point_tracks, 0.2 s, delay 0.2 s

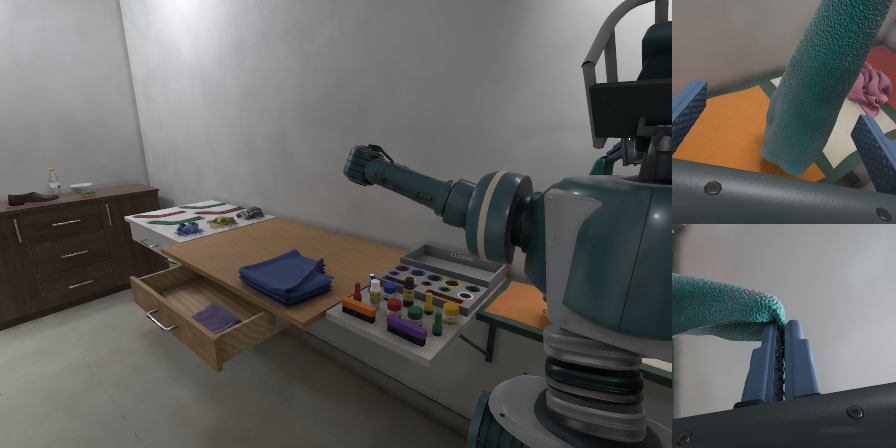R 684 -169 867, 18 19 97, 8 -98 18, 4. L 536 6 980, 92 31 24, 15 28 -95, 110. Base. Camera 1403, -1 -96 -29
0: (645.5, 133.2, 0.751)
1: (612.9, 158.9, 0.865)
2: (612.3, 149.8, 0.869)
10: (492.5, 211.5, 0.951)
11: (544.0, 232.4, 0.919)
12: (512.6, 219.1, 1.042)
base: (0.000, 0.000, 0.000)

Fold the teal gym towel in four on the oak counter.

0: (656.9, 111.3, 0.728)
1: (620.5, 135.9, 0.845)
2: (620.4, 127.8, 0.847)
10: (492.4, 211.5, 0.951)
11: (544.0, 232.4, 0.919)
12: (512.6, 219.1, 1.042)
